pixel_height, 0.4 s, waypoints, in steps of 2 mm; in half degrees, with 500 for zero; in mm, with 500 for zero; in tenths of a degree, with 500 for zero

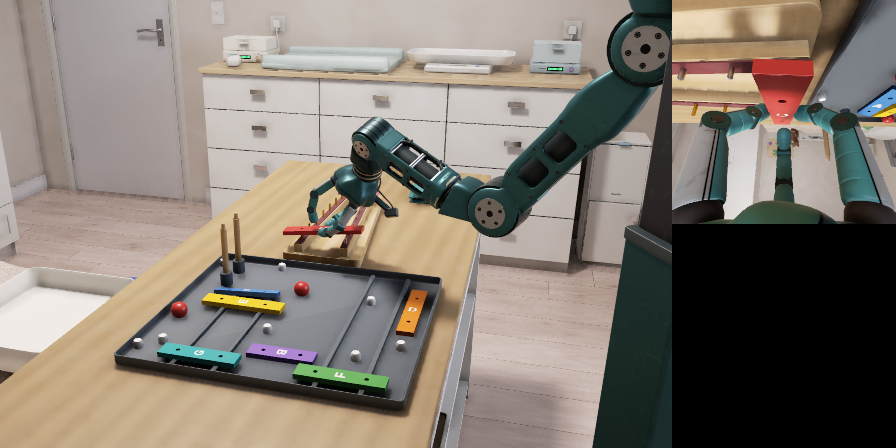R -29 502 1325, -61 78 16, -59 -30 -75, 29, tips 0 -27 152, 19 11 152, -16 9 150. Base. Camera 1366, 0 35 93, 100 0 0

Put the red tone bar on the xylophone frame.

R323226428505500511484t500504498i495498498m499500499 B500500500
